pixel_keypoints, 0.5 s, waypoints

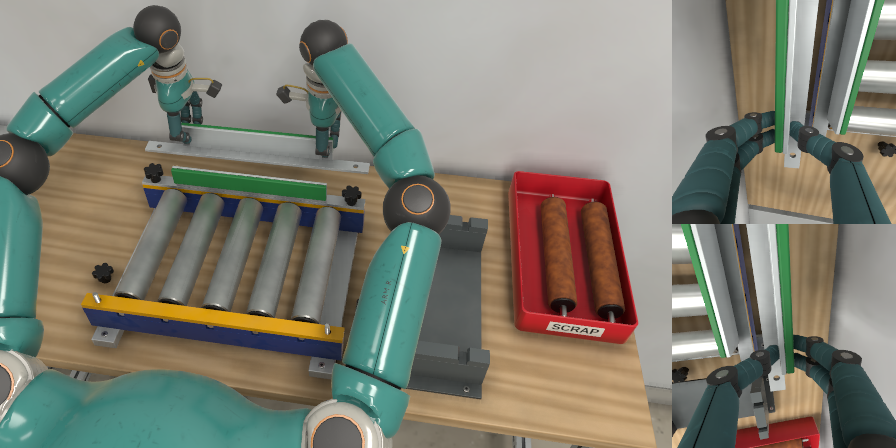R -18 -144 1138, 0 56 83, 16 -82 56, 7, tips 0 -11 145, 12 13 146, -12 13 146. L -279 -172 1163, 1 57 82, -16 81 -57, 7, tips 0 12 145, 12 -12 146, -12 -12 146. Base. Camera 920, 1 -67 -74

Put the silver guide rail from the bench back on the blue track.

R466412355468489370471474368t500520490i500484493m500483493 L295386360314464375317450372t500482490i500515494m500516493 B500500500
